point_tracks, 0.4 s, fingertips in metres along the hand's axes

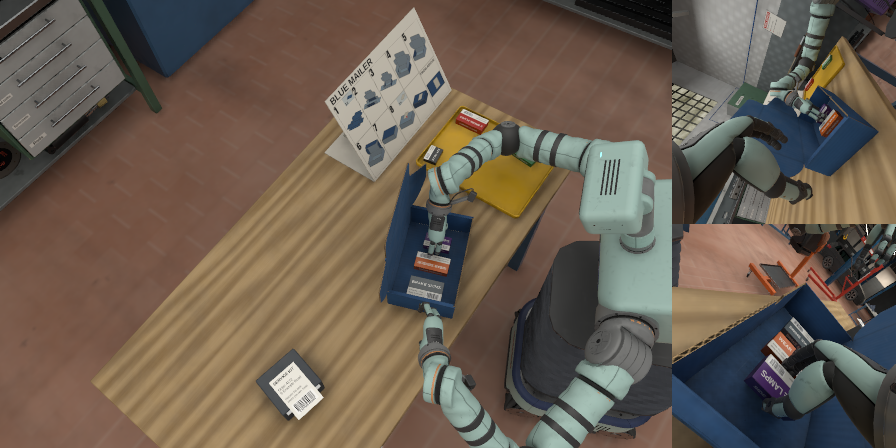R 275 52 1538, 12 41 91, -28 89 -36, 35, tips 12 14 105, 17 62 105, 3 62 106. L 197 230 1273, -17 10 98, -10 99 -12, 60, tips 13 -3 105, 18 -76 105, 3 -76 105. Base. Camera 1423, -10 -48 -87
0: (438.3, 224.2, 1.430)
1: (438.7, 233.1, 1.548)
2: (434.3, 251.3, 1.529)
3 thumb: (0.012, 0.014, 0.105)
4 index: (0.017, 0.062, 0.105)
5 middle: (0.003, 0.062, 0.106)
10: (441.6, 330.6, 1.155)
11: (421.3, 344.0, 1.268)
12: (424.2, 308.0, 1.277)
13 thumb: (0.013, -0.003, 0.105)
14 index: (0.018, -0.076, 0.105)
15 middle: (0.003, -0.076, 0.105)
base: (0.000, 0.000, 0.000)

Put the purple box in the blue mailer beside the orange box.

0: (438.3, 226.1, 1.438)
1: (438.2, 237.1, 1.554)
2: (435.0, 250.3, 1.540)
3 thumb: (0.013, 0.032, 0.101)
4 index: (0.017, 0.052, 0.103)
5 middle: (0.003, 0.055, 0.103)
10: (441.7, 330.7, 1.155)
11: (421.4, 344.2, 1.268)
12: (424.3, 307.9, 1.278)
13 thumb: (0.012, -0.004, 0.105)
